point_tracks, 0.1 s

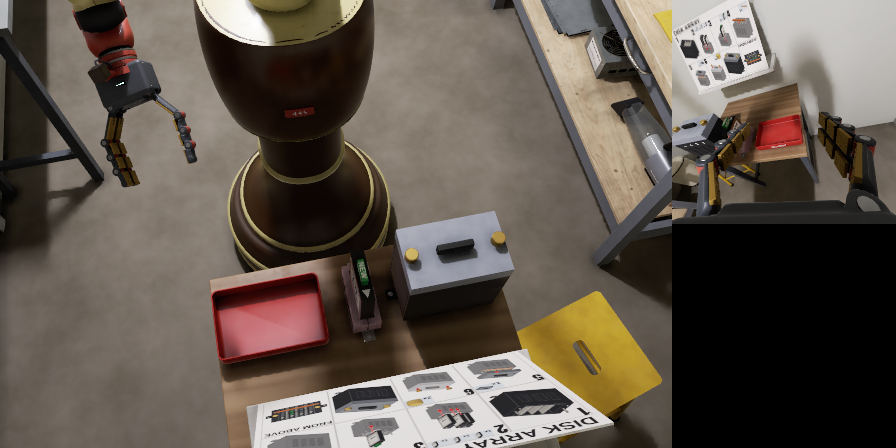R -303 -95 1092, 34 94 8, -93 32 18, 107. Base. Camera 1260, -2 -43 -90
0: (133.4, 101.1, 1.082)
1: (191.7, 155.1, 1.080)
2: (126.9, 180.0, 1.103)
base: (0.000, 0.000, 0.000)

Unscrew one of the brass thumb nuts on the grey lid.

0: (147.6, 121.9, 1.032)
1: (207.0, 175.0, 1.070)
2: (161.7, 195.8, 1.080)
